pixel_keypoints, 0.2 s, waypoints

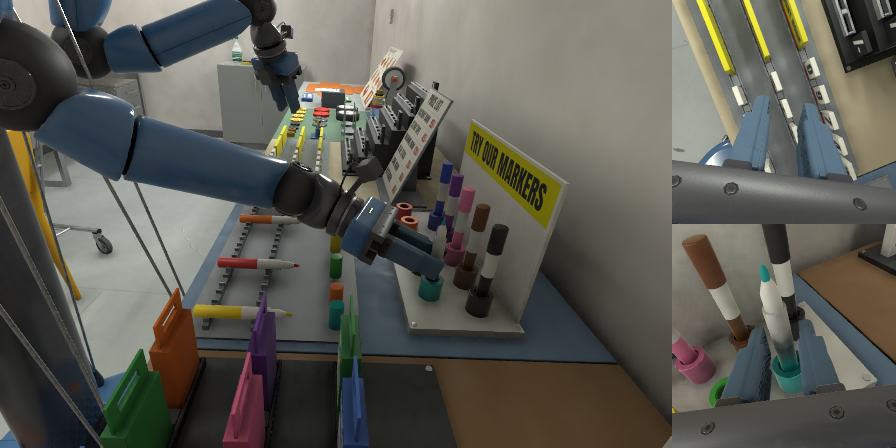R 135 51 518, 88 46 -13, -34 42 -84, 27. L -113 -283 895, 17 63 76, 86 27 -42, 27. Base. Camera 346, 5 -88 -47

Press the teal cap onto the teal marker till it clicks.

R519494499598541500594566500 L437249500 B500500500
